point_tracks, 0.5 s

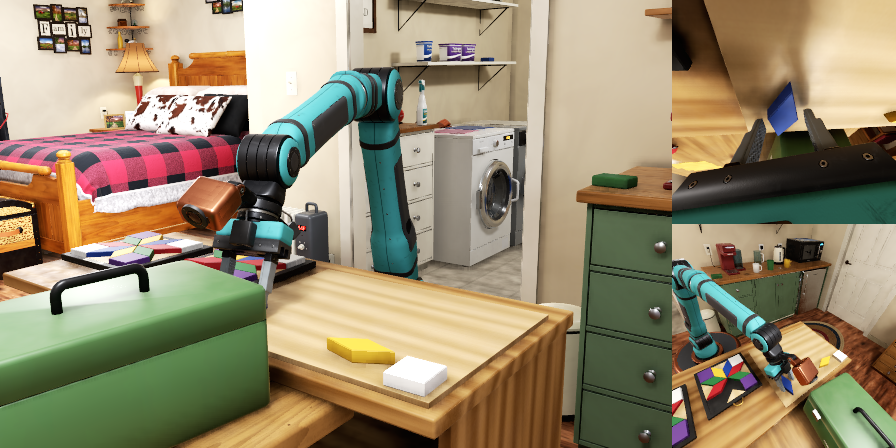R -141 115 1014, -16 96 -24, 93 6 -37, 54. Camera 1250, -2 -98 -22
0: (255.5, 223.0, 1.043)
1: (219.2, 297.6, 1.028)
2: (262.6, 302.7, 1.000)

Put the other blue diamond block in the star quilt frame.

0: (255.5, 223.3, 1.043)
1: (234.2, 299.7, 1.018)
2: (247.1, 301.2, 1.010)
